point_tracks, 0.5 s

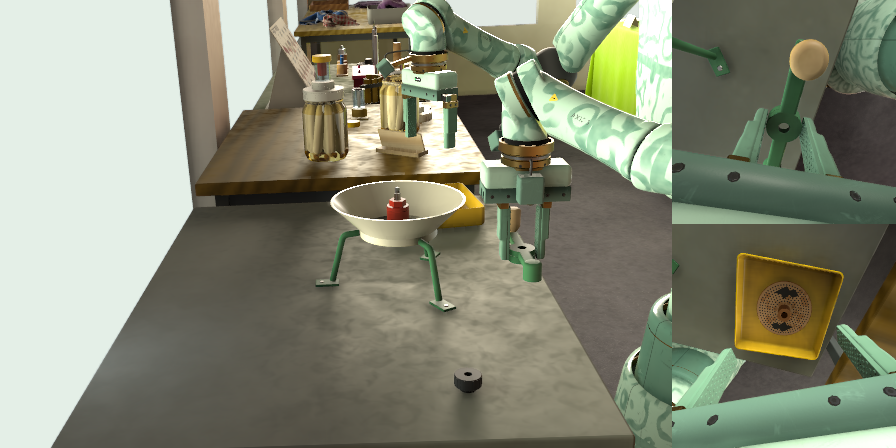R 173 -163 1496, 5 95 32, -49 -26 83, 110. L 252 34 1098, 4 94 33, 100 -3 -2, 36. Base. Camera 494, -5 -94 -32
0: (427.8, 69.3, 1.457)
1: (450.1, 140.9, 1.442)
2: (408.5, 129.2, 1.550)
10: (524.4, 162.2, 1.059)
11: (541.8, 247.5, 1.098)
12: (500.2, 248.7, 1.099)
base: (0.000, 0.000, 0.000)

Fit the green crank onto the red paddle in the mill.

10: (482.2, 88.3, 1.068)
11: (497.7, 175.4, 1.107)
12: (463.9, 176.7, 1.108)
